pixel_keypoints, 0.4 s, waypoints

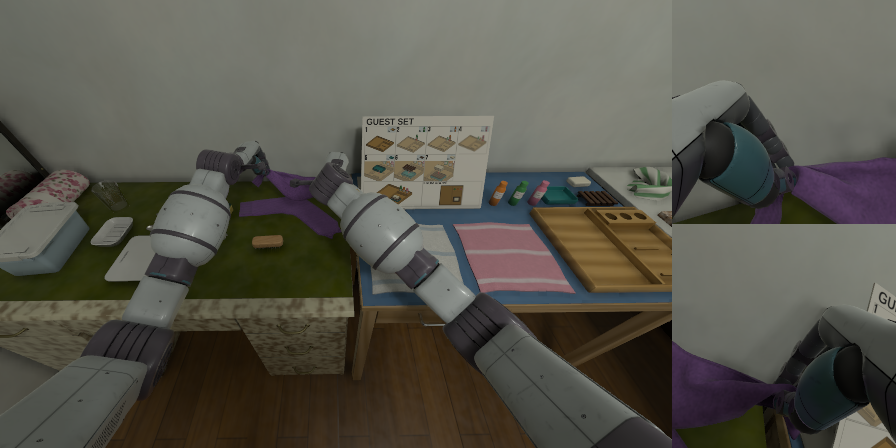R -4 -146 891, 1 28 96, 22 -94 27, 0, tips 21 54 150, 28 72 154, 5 65 152. L -247 -188 924, 21 31 93, 13 93 -34, 0, tips 22 -51 152, 26 -70 155, 6 -65 153. Base. Head 0 46. Camera 1393, 0 -70 -72

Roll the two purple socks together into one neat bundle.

R496414552497438550499431547t504524489i501478491m501495498 L418385575433415568433408567t503471487i503524490m501508496 B500500500
